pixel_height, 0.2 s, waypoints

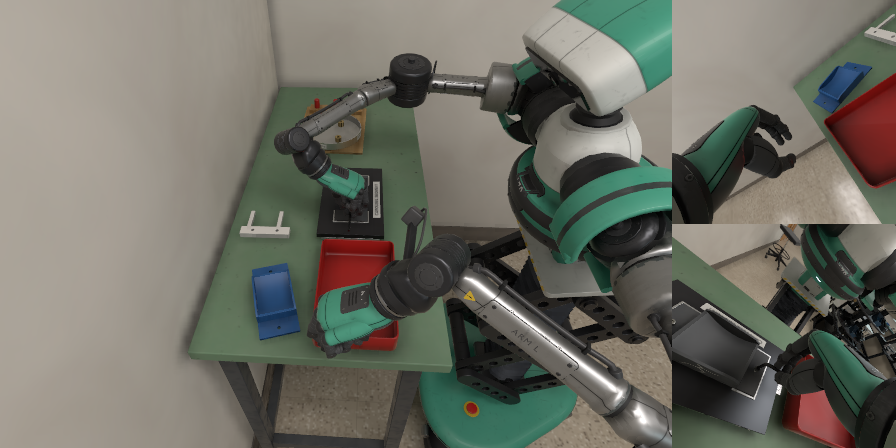R 23 619 664, 7 100 -3, 99 -7 -10, 0, tips 15 39 124, 23 53 125, 6 54 126, -10 43 56, -22 41 51. L 4 527 291, 0 100 -1, 100 0 -8, 21, tips 15 -29 124, 24 -65 125, 6 -64 125, -10 -40 66, -22 -39 60. Base. Camera 695, -1 71 71, 100 2 0

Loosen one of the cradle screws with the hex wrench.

R350208079500500500500t501515495i498492496m500492496r500500500l500500500 L344336169500500500499t500500500i500501500m500500500r500500500l500500500 B500500500
